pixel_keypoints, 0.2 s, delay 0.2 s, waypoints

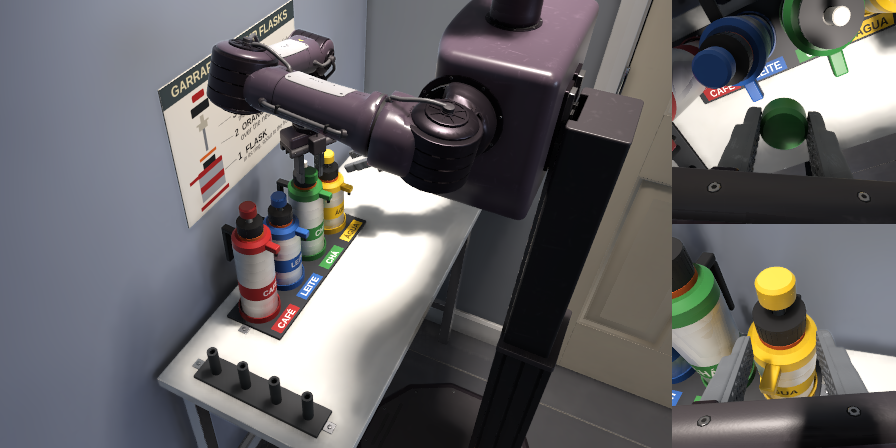R 41 -158 1501, -85 24 46, 21 -65 73, 50. L -57 -110 1310, 0 75 67, 83 -37 42, 35. Base. Camera 1111, 0 -74 -67

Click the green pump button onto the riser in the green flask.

R558383499513416500518392500 L464289522469358516463364525 B500500500
